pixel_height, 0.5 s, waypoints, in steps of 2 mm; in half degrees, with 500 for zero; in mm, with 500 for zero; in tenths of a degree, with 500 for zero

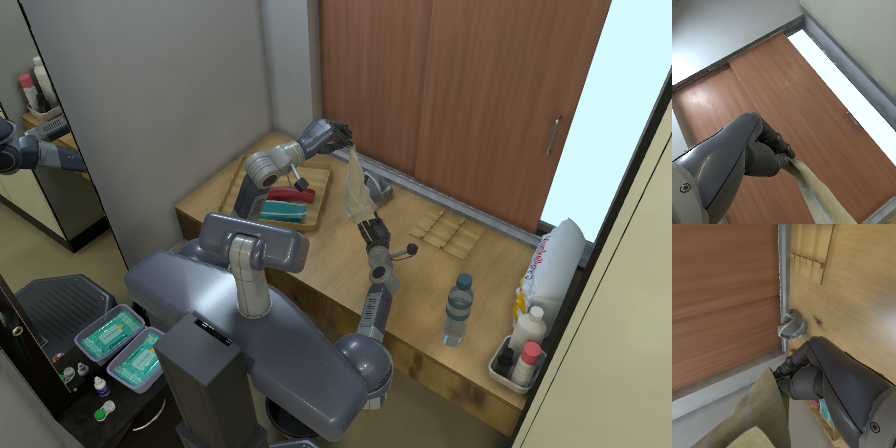R 81 1242 1253, -43 -45 78, 39 69 61, 0, tips 15 42 125, 25 49 125, 5 51 126, -13 47 122, -28 49 110. L 18 931 1193, 70 53 48, -44 85 -29, 0, tips 10 -46 123, 22 -46 124, 3 -53 128, -13 -47 122, -27 -49 110. Base. Camera 2235, -1 72 70, 100 1 0

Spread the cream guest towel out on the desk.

R377212501500517465500t503528487i494485494m500492496r500500500l500500500 L335146645499507501500t508477489i497512495m502512493r500500500l500500500 B500500500
